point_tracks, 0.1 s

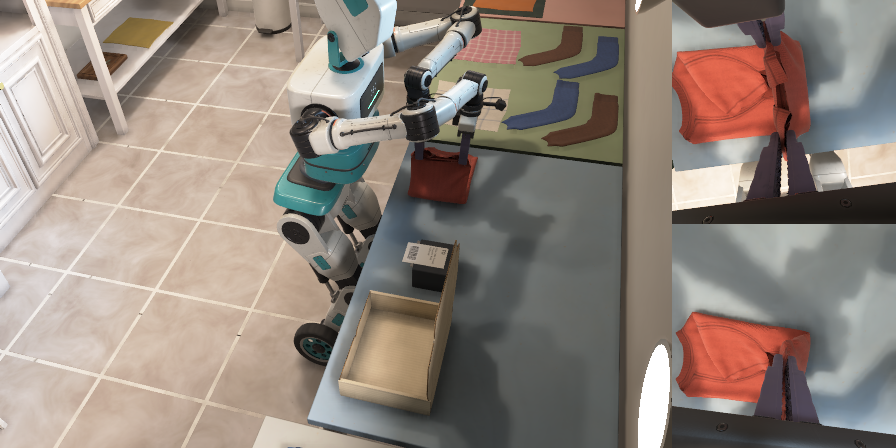R 386 -197 2066, 1 76 65, -26 63 -73, 5. L 259 -216 2097, 10 77 64, -27 64 -72, 8. Base. Camera 1452, -7 -72 -69
0: (466.9, 124.3, 1.988)
1: (462.8, 155.7, 2.075)
2: (461.7, 160.3, 2.057)
10: (418.2, 119.2, 2.021)
11: (418.2, 155.4, 2.087)
12: (419.8, 150.3, 2.107)
base: (0.000, 0.000, 0.000)

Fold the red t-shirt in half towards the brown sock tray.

0: (466.4, 127.4, 1.977)
1: (462.2, 159.0, 2.064)
2: (461.0, 163.3, 2.048)
10: (417.7, 121.2, 2.014)
11: (417.4, 157.6, 2.079)
12: (419.4, 152.5, 2.100)
base: (0.000, 0.000, 0.035)
